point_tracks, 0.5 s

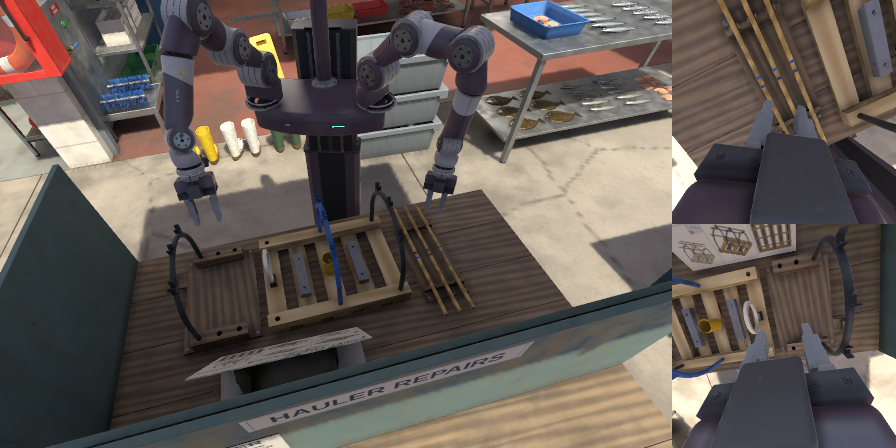R -352 -16 953, 13 87 48, -97 21 -12, 48. L 327 -50 1160, -8 87 49, -93 -24 28, 32. Base. Camera 1033, -5 -66 -75
0: (192.6, 176.6, 0.895)
1: (219.4, 214.7, 0.957)
2: (194.3, 219.8, 0.949)
10: (440.9, 174.6, 1.101)
11: (424.9, 206.4, 1.167)
12: (440.7, 209.9, 1.153)
base: (0.000, 0.000, 0.000)

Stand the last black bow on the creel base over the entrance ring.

0: (158.9, 184.2, 0.888)
1: (187.8, 222.3, 0.950)
2: (162.1, 227.5, 0.941)
10: (440.6, 174.6, 1.100)
11: (424.7, 206.4, 1.167)
12: (440.4, 210.0, 1.152)
